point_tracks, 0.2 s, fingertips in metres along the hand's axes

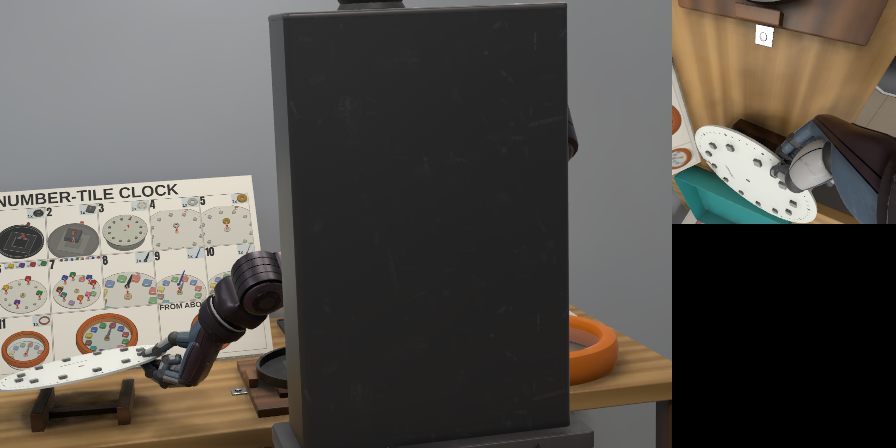R -244 178 1467, -94 7 33, 12 98 14, 0, tips 14 33 103, 19 42 104, 5 42 103, -8 34 48, -18 34 43. Base. Camera 1276, -4 -98 -17
0: (232.4, 356.3, 1.428)
1: (147.7, 351.5, 1.466)
2: (149.8, 366.2, 1.468)
3 thumb: (0.014, 0.033, 0.103)
4 index: (0.019, 0.042, 0.104)
5 middle: (0.005, 0.042, 0.103)
6 ring: (-0.008, 0.034, 0.048)
7 little: (-0.018, 0.034, 0.043)
base: (0.000, 0.000, 0.000)

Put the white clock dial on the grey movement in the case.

0: (242.1, 338.5, 1.426)
1: (157.5, 330.8, 1.465)
2: (159.2, 345.9, 1.468)
3 thumb: (0.021, 0.074, 0.070)
4 index: (0.013, 0.021, 0.091)
5 middle: (0.003, 0.022, 0.089)
